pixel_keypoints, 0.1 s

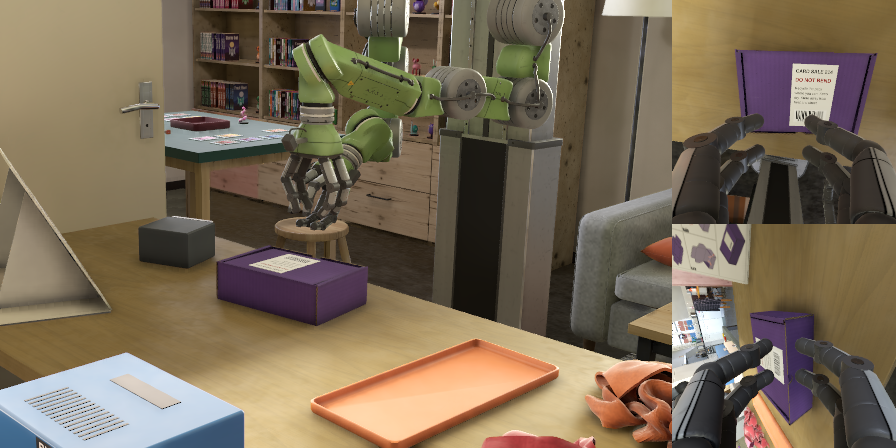R -62 -16 1741, -51 71 -48, 35 68 64, 22, tips 19 -19 147, 18 19 147, -18 19 147, -18 -19 147. L -37 -32 1569, -2 97 23, -81 -16 56, 41, tips 18 28 147, 18 -29 147, -18 -28 147, -18 28 147. Base. Camera 1283, 2 -97 -24

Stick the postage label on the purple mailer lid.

done
